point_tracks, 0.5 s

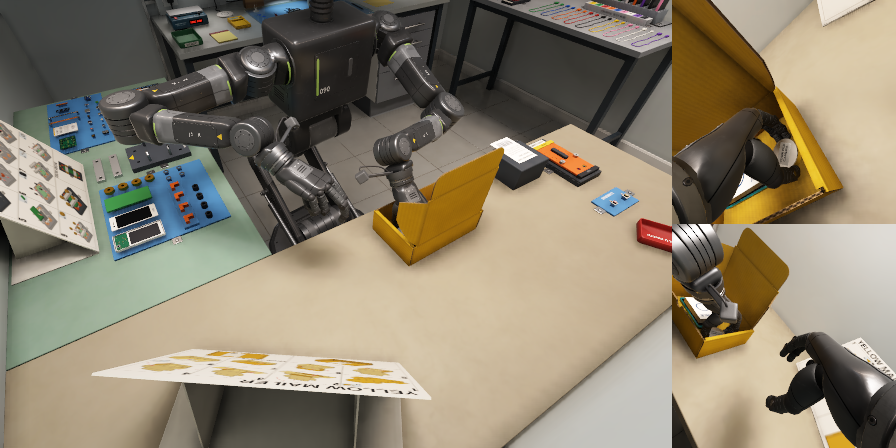R -19 -25 795, 28 76 59, 83 12 -54, 65, tips 15 6 125, 24 87 126, 6 87 125, -10 40 66, -21 39 59. L 178 27 945, 1 69 73, -53 -62 58, 42, tips 16 -15 125, 24 -71 125, 6 -74 125, -10 -43 56, -22 -42 51. Base. Camera 1524, -1 -69 -73
0: (308.8, 164.7, 0.724)
1: (310.8, 209.7, 0.818)
2: (342.8, 213.7, 0.772)
3: (0.015, 0.006, 0.125)
4: (0.024, 0.087, 0.126)
5: (0.006, 0.087, 0.125)
6: (-0.010, 0.040, 0.066)
7: (-0.021, 0.039, 0.059)
10: (410.5, 199.5, 0.858)
11: (396.2, 225.9, 0.963)
12: (411.5, 241.2, 0.927)
13: (0.016, -0.015, 0.125)
14: (0.024, -0.071, 0.125)
15: (0.006, -0.074, 0.125)
16: (-0.010, -0.043, 0.056)
17: (-0.022, -0.042, 0.051)
base: (0.000, 0.000, 0.000)

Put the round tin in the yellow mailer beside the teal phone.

0: (308.8, 164.4, 0.723)
1: (312.9, 209.7, 0.814)
2: (340.6, 213.2, 0.774)
3: (0.015, 0.012, 0.125)
4: (0.024, 0.084, 0.126)
5: (0.006, 0.083, 0.125)
6: (-0.011, 0.040, 0.066)
10: (410.6, 199.4, 0.858)
11: (395.8, 225.3, 0.965)
12: (412.2, 241.7, 0.926)
13: (0.016, -0.012, 0.125)
14: (0.024, -0.074, 0.125)
15: (0.006, -0.076, 0.125)
17: (-0.021, -0.042, 0.051)
